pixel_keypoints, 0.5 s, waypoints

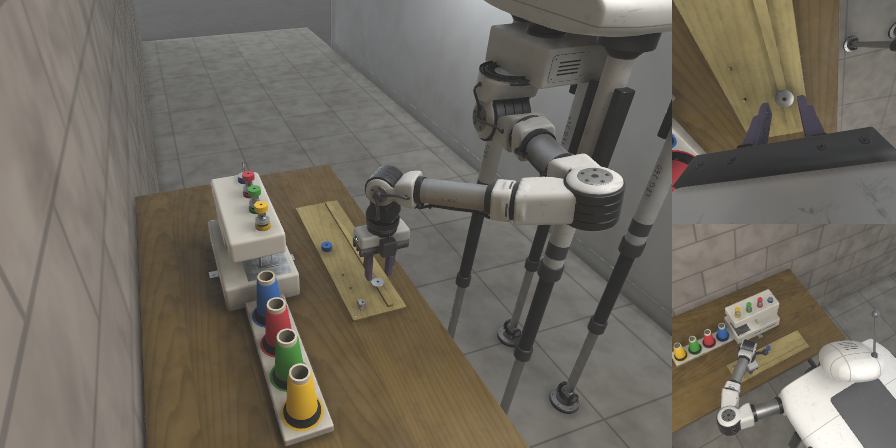R 95 107 1098, -1 81 58, 94 -19 27, 37. Base. Camera 775, 0 -81 -58

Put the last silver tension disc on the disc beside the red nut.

R544518513529586512553577512 B500500500
